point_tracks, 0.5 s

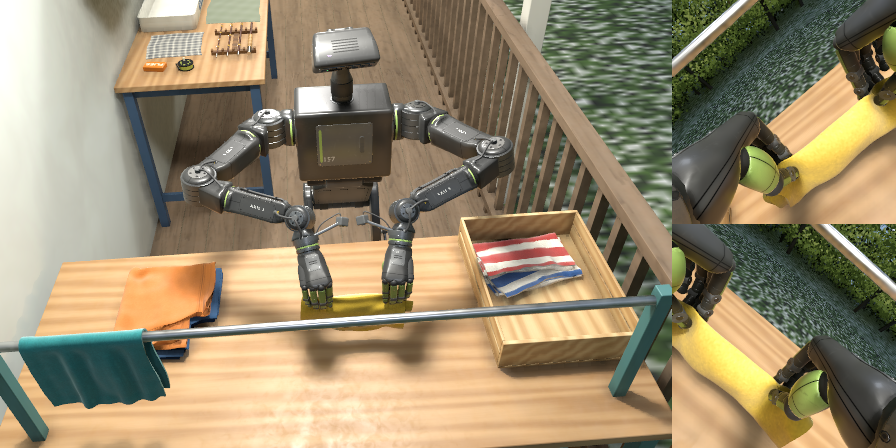R -23 197 1523, 14 83 54, 23 50 -83, 4, tips 18 30 124, 22 49 125, 4 47 126, -12 47 122, -27 49 109. L 128 187 1527, -6 84 54, 13 -53 84, 5, tips 16 -28 125, 18 -49 125, 3 -47 126, -13 -47 121, -28 -49 109. Base. Camera 2119, -3 -75 -66
0: (318.5, 263.8, 1.458)
1: (324.8, 298.8, 1.533)
2: (326.9, 304.5, 1.514)
3: (0.018, 0.030, 0.124)
4: (0.022, 0.049, 0.125)
5: (0.004, 0.047, 0.126)
6: (-0.012, 0.047, 0.122)
7: (-0.027, 0.049, 0.109)
10: (391.4, 258.9, 1.462)
11: (386.3, 294.3, 1.537)
12: (385.8, 300.5, 1.516)
13: (0.016, -0.028, 0.125)
14: (0.018, -0.049, 0.125)
15: (0.003, -0.047, 0.126)
16: (-0.013, -0.047, 0.121)
17: (-0.028, -0.049, 0.109)
base: (0.000, 0.000, 0.000)

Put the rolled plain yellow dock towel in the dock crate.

0: (318.1, 249.5, 1.427)
1: (324.6, 286.3, 1.501)
2: (326.4, 291.2, 1.484)
3: (0.018, 0.053, 0.116)
4: (0.019, 0.035, 0.119)
5: (0.005, 0.041, 0.122)
7: (-0.027, 0.050, 0.109)
10: (391.8, 245.2, 1.430)
11: (386.1, 282.3, 1.504)
12: (385.7, 287.4, 1.487)
13: (0.018, -0.055, 0.116)
14: (0.020, -0.034, 0.119)
15: (0.004, -0.040, 0.122)
16: (-0.013, -0.047, 0.122)
17: (-0.027, -0.049, 0.109)
